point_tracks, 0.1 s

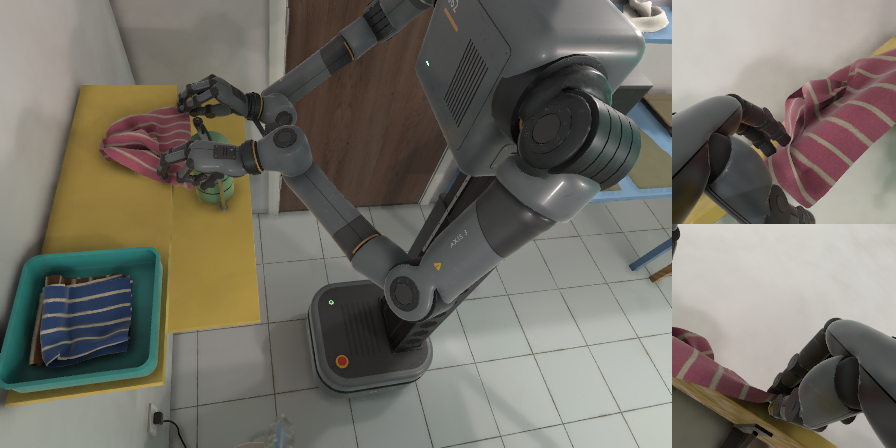R -329 -254 899, -96 29 -4, -11 -50 -86, 0, tips 15 39 124, 24 51 125, 6 50 125, -14 43 56. L -295 -92 813, -68 47 56, 72 30 63, 65, tips 17 -6 124, 27 -88 125, 6 -88 125, -13 -40 66. Base. Camera 1026, 14 -56 -82
0: (237.4, 92.1, 0.904)
1: (186.2, 110.3, 0.908)
2: (182.4, 103.6, 0.890)
3: (0.015, 0.039, 0.124)
4: (0.024, 0.051, 0.125)
5: (0.006, 0.050, 0.125)
6: (-0.014, 0.043, 0.056)
10: (217.5, 141.3, 0.745)
11: (205.5, 184.1, 0.839)
12: (164.6, 168.3, 0.786)
13: (0.017, -0.006, 0.124)
14: (0.027, -0.088, 0.125)
15: (0.006, -0.088, 0.125)
16: (-0.013, -0.040, 0.066)
base: (0.000, 0.000, 0.000)

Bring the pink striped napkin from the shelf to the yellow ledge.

0: (237.2, 92.2, 0.904)
1: (186.0, 110.4, 0.908)
2: (182.1, 103.7, 0.890)
3: (0.021, 0.072, 0.109)
4: (0.022, 0.032, 0.116)
5: (0.006, 0.035, 0.116)
10: (219.3, 142.9, 0.749)
11: (207.0, 186.0, 0.841)
12: (167.7, 172.8, 0.788)
13: (0.017, -0.006, 0.123)
14: (0.027, -0.084, 0.125)
15: (0.006, -0.084, 0.125)
16: (-0.013, -0.040, 0.067)
